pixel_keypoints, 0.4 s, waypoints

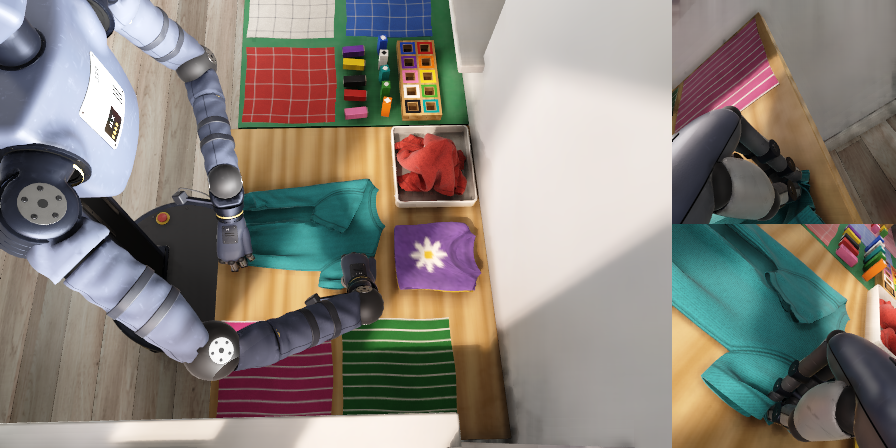R 31 128 1249, -1 35 94, -7 -93 35, 0, tips 14 41 125, 21 52 126, 3 50 126, -13 47 122, -28 49 109. L -245 83 1267, -1 40 92, -7 -92 39, 0, tips 14 -39 125, 21 -51 126, 5 -51 126, -12 -47 121, -28 -49 110. Base. Camera 1985, 1 -37 -93

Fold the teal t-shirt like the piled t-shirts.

R514541489513573488512561488t505535482i498481491m502490495r500500500l500500500 L387517497396542496396554496t505464482i497521490m499509495r500500500l500500500 B500500500
